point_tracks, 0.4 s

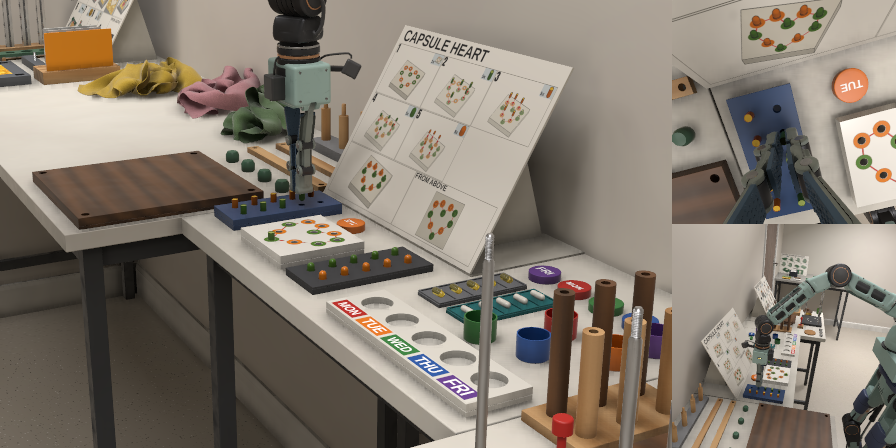R -53 -68 1706, 1 95 32, 46 28 -84, 7. Base. Camera 535, 0 -95 -32
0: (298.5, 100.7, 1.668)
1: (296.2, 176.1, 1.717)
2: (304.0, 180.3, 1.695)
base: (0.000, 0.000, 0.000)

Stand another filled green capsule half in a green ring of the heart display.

0: (301.5, 97.1, 1.622)
1: (300.0, 175.2, 1.668)
2: (305.9, 178.4, 1.651)
